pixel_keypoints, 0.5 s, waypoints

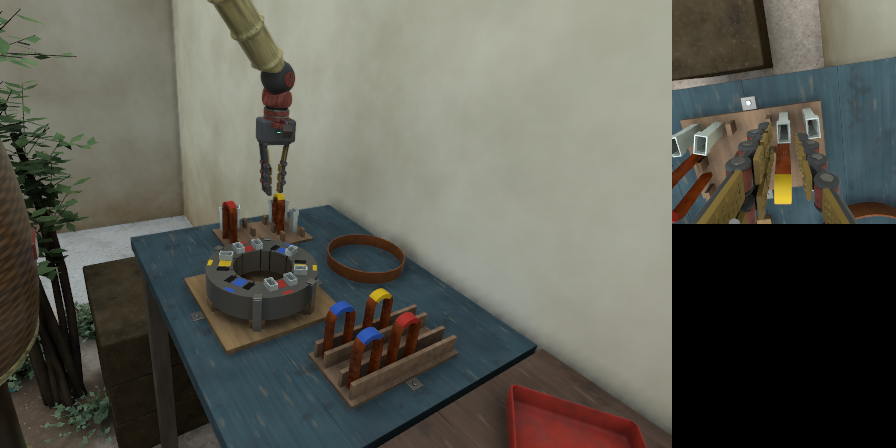R -168 -104 1104, -10 90 42, 87 -12 47, 24. Base. Camera 509, 10 -90 -42

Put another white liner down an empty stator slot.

R438396513431460516442458510
